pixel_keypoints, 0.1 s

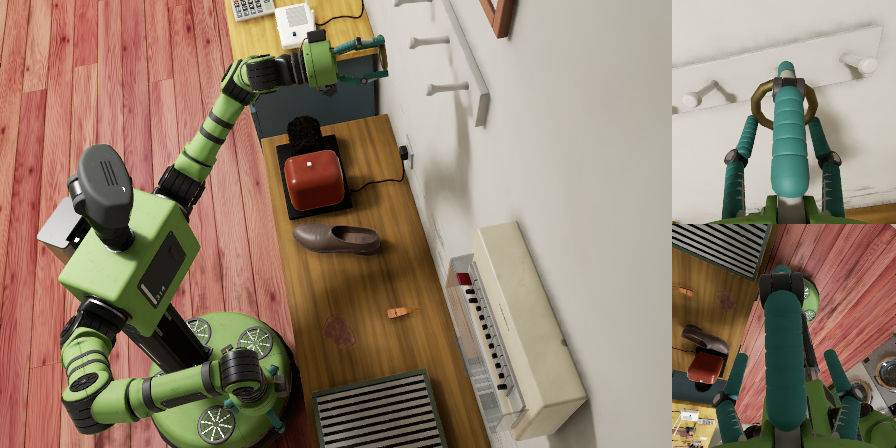R -142 365 1254, 8 51 86, -37 81 -45, 102. L 86 -332 1217, 98 -17 -4, 9 66 -75, 66. Camera 2498, -8 -51 -86

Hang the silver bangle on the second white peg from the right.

R417745500 L500251504564246507558220501
